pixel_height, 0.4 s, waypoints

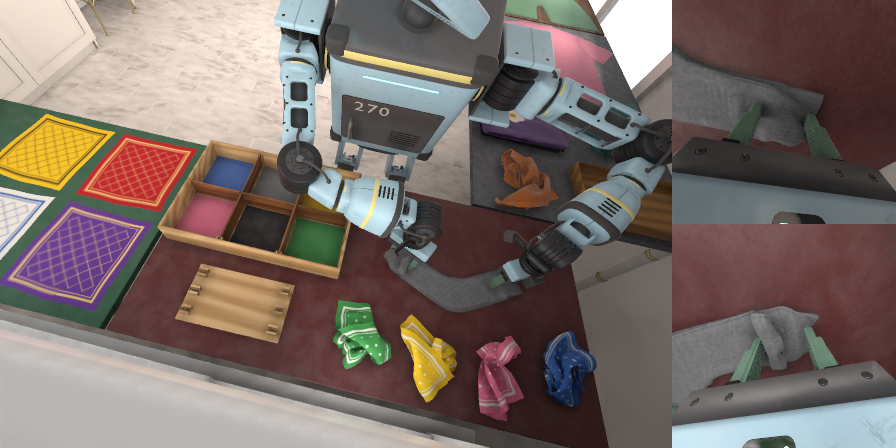R 258 777 356, 1 100 0, -77 1 64, 54. L 546 775 296, 1 100 1, 96 -1 28, 60. Base. Camera 793, 7 86 51, 100 -9 0

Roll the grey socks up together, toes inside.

R402258014501500500487 L504281018500500500500 B499500500
